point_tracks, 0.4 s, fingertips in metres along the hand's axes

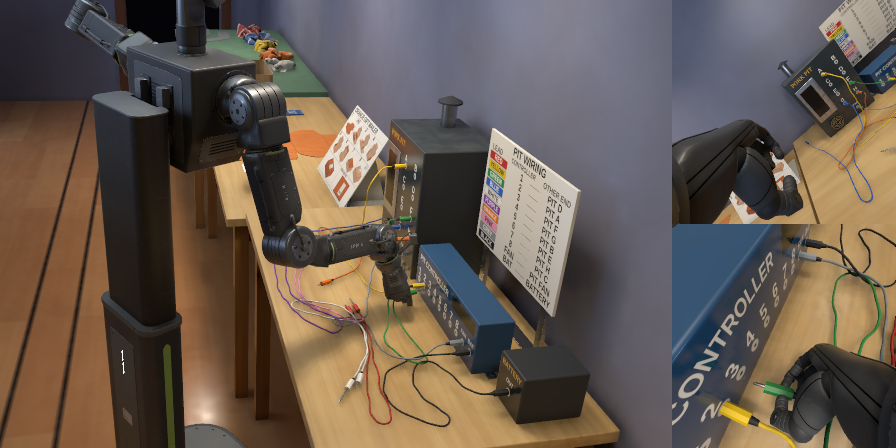R 190 187 1902, 33 42 85, 15 86 -48, 2, tips 13 28 90, 15 47 91, 6 38 53, -9 36 47, -18 35 43. L -282 -298 2136, 28 84 47, -93 35 -7, 13, tips 14 -22 90, 14 -58 92, 5 -37 62, -8 -34 55, -18 -33 50. Base. Camera 994, 5 -91 -42
0: (396.1, 278.3, 1.800)
1: (407.1, 290.8, 1.907)
2: (408.8, 298.4, 1.897)
3 thumb: (0.013, 0.028, 0.090)
4 index: (0.015, 0.047, 0.091)
5 middle: (0.006, 0.038, 0.053)
6 ring: (-0.009, 0.036, 0.047)
7 little: (-0.018, 0.035, 0.043)
10: (224.6, 83.3, 2.079)
11: (233.5, 123.2, 2.135)
12: (244.1, 119.4, 2.137)
13 thumb: (0.014, -0.022, 0.090)
14 index: (0.014, -0.058, 0.092)
15 middle: (0.005, -0.037, 0.062)
16 ring: (-0.008, -0.034, 0.055)
17 little: (-0.018, -0.033, 0.050)
base: (0.000, 0.000, 0.000)

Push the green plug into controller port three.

0: (403.2, 275.2, 1.805)
1: (411.7, 291.6, 1.909)
2: (412.3, 298.6, 1.899)
3 thumb: (0.016, 0.045, 0.081)
4 index: (0.018, 0.033, 0.081)
10: (224.6, 83.3, 2.080)
11: (233.4, 123.2, 2.135)
12: (244.2, 119.4, 2.137)
13 thumb: (0.014, -0.021, 0.090)
15 middle: (0.005, -0.036, 0.062)
